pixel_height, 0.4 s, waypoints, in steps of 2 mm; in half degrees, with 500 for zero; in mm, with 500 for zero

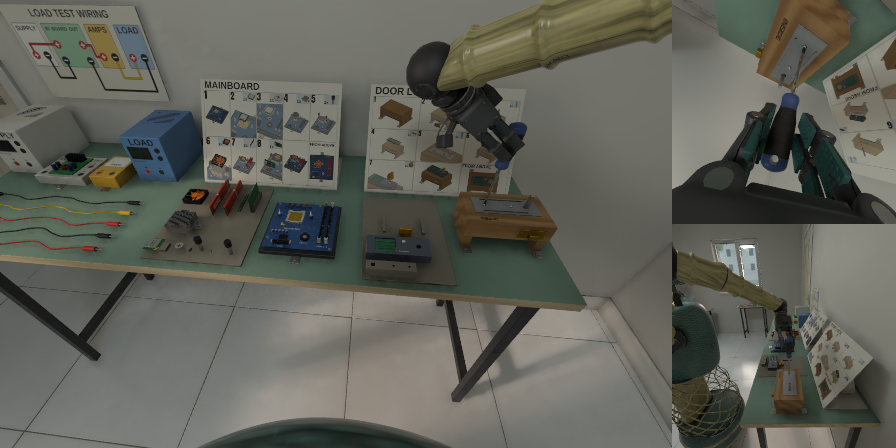R 342 293 561, 78 62 9, -14 3 99, 32. Camera 1343, 0 68 74, 100 0 0

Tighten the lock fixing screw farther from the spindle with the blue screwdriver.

R500144523500520500468
